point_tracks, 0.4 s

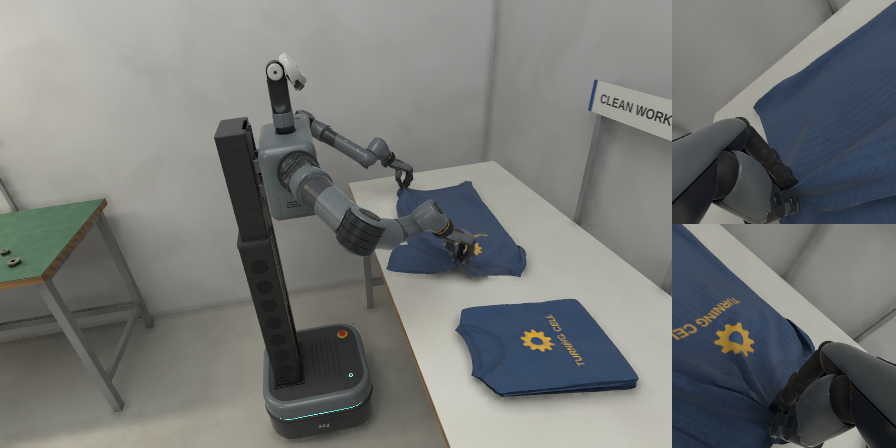R 395 107 1295, 13 85 52, 97 -20 9, 1, tips 16 34 125, 24 51 125, 6 52 126, -13 48 121. L 304 -168 1779, 14 85 51, -98 20 -7, 0, tips 16 -34 125, 24 -50 125, 6 -51 125, -13 -48 121. Base. Camera 1655, -11 -86 -51
0: (458.6, 224.7, 1.233)
1: (454.5, 256.9, 1.294)
2: (460.7, 255.5, 1.296)
3: (0.016, 0.034, 0.125)
4: (0.024, 0.051, 0.125)
5: (0.006, 0.052, 0.126)
6: (-0.013, 0.048, 0.121)
10: (402.4, 159.8, 1.718)
11: (401.6, 185.4, 1.778)
12: (406.0, 184.6, 1.780)
13: (0.016, -0.034, 0.125)
14: (0.024, -0.050, 0.125)
15: (0.006, -0.051, 0.125)
16: (-0.013, -0.048, 0.121)
base: (0.000, 0.000, 0.000)

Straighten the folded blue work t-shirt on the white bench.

0: (462.4, 217.3, 1.218)
1: (459.9, 249.9, 1.280)
2: (465.9, 248.4, 1.281)
3: (0.019, 0.060, 0.116)
4: (0.023, 0.039, 0.120)
5: (0.006, 0.044, 0.122)
6: (-0.013, 0.047, 0.121)
10: (405.9, 153.2, 1.705)
11: (406.4, 179.0, 1.766)
12: (410.8, 178.0, 1.767)
13: (0.019, -0.058, 0.116)
14: (0.023, -0.038, 0.119)
15: (0.006, -0.045, 0.122)
16: (-0.012, -0.047, 0.121)
